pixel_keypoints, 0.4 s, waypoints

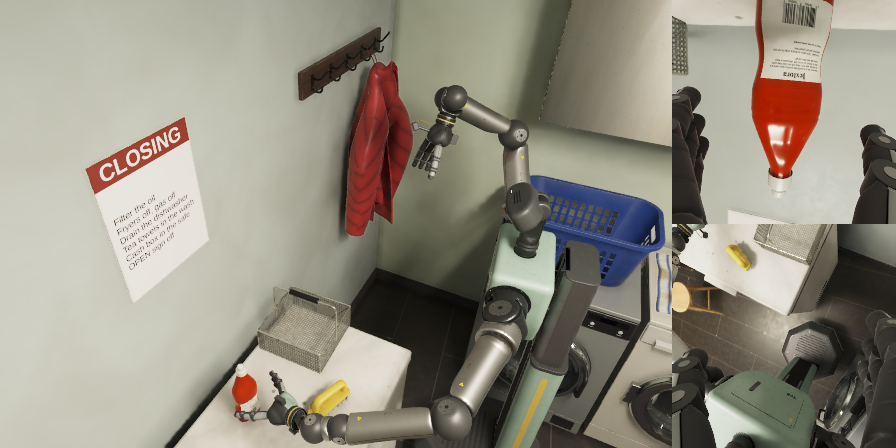R 291 -176 1514, -32 90 29, -4 -32 95, 126, tips 0 -75 145, 23 74 147, 0 74 147, -23 74 147. L -232 516 1408, -75 -12 65, -62 47 -63, 126, tips 0 76 145, 23 -74 147, 0 -74 147, -23 -74 147. Camera 2244, 1 -80 -59

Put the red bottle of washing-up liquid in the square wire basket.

R603364500594424500584410500 L440773513398774518431728511t500493500i500508500m500508500r500508500
